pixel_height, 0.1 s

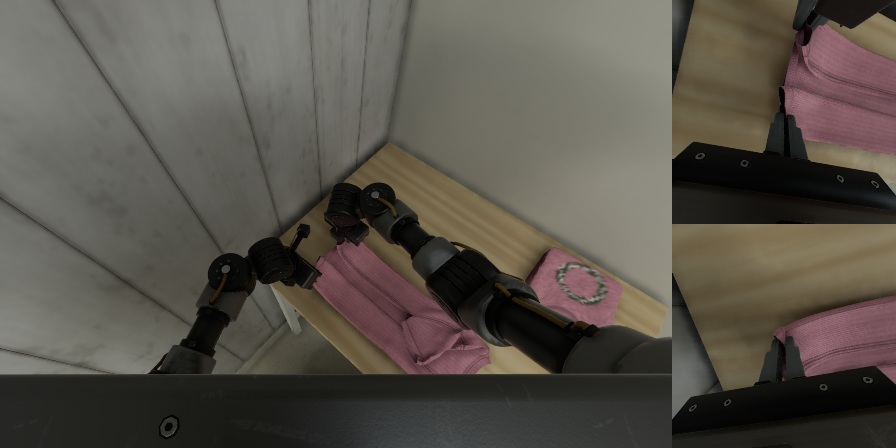R 32 765 436, 6 98 17, 75 7 -66, 7. L -60 765 334, 34 90 28, 74 -7 -67, 4. Base. Head 0 58. Camera 827, 0 85 53, 100 0 0

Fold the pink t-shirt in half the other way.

R348235067502500501501 L312270066500500501496 B500500500
